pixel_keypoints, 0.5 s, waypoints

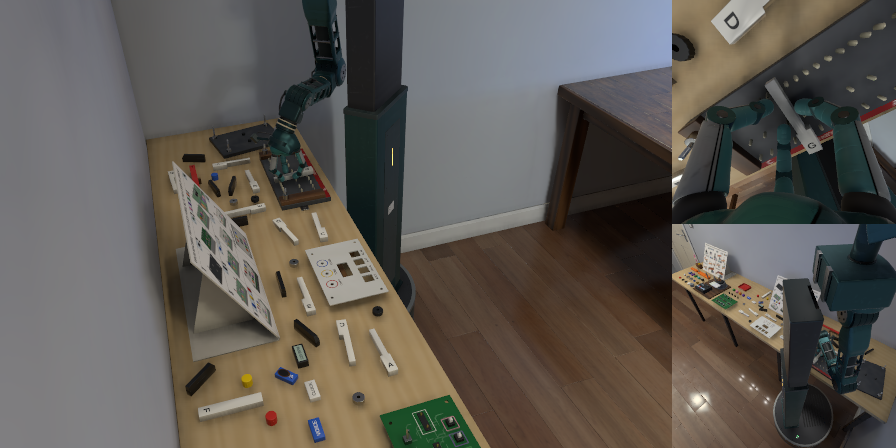R -151 -156 1808, 3 75 66, 68 -50 54, 30, tips 0 -23 153, 20 12 152, -21 12 153. Base. Camera 954, -3 -82 -58

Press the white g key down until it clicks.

R453363505451415506460407504t500500500i500500500m499500499 B501500500
